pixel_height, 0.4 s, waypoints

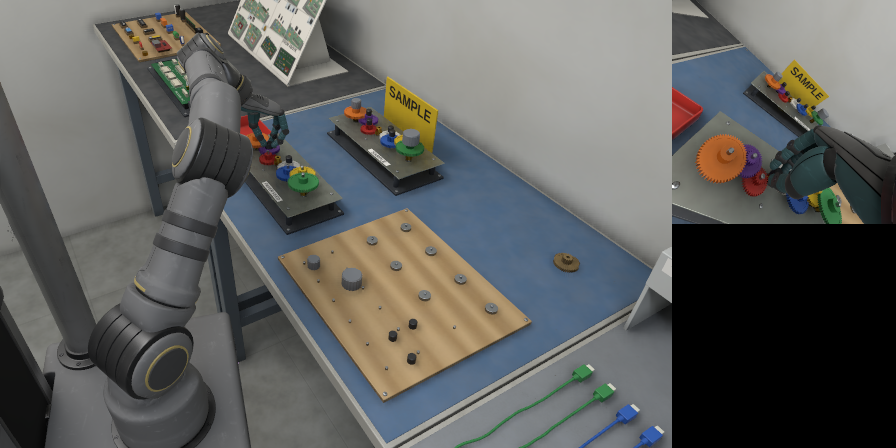R -127 583 960, 0 100 -1, 97 0 25, 5, tips 13 31 104, 21 46 106, 5 50 105. Base. Camera 669, 1 64 77, 100 -1 0

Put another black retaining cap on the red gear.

R265141081501500500495t499505499i499498499m501497499 B500500500
